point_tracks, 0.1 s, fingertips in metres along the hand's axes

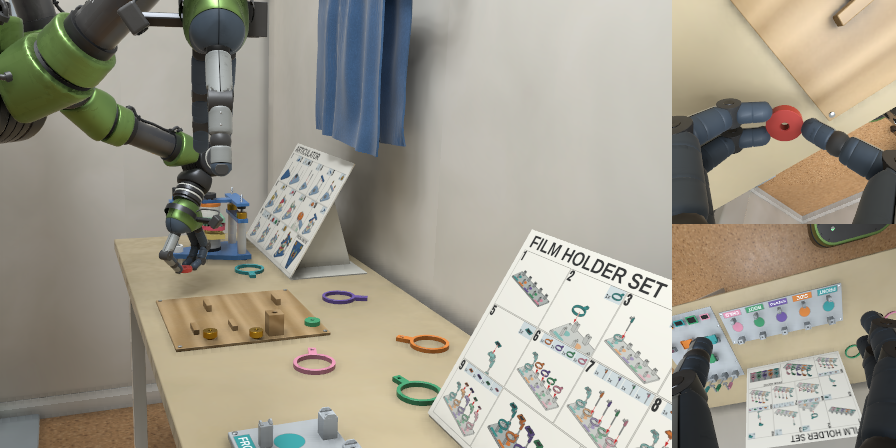R -112 -72 679, -3 97 22, -21 -22 95, 126, tips 0 -75 146, 12 74 147, -12 74 147. L -313 99 1509, -3 98 22, -42 18 -89, 23, tips 0 22 128, 12 -18 130, -12 -18 130. Base. Camera 481, 3 -98 -22
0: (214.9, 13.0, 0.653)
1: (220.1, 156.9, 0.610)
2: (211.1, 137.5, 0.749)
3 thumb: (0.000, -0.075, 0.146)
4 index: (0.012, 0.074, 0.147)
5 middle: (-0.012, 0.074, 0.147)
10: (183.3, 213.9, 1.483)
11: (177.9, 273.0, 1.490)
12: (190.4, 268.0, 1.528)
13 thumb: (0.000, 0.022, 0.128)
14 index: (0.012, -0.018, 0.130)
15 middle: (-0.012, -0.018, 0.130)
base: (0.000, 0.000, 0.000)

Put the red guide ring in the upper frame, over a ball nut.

0: (214.7, 13.0, 0.653)
1: (219.9, 156.9, 0.610)
2: (210.9, 137.6, 0.749)
10: (186.8, 201.3, 1.514)
11: (185.7, 258.6, 1.527)
12: (189.6, 255.1, 1.554)
13 thumb: (0.000, 0.020, 0.128)
14 index: (0.012, -0.016, 0.129)
15 middle: (-0.012, -0.016, 0.129)
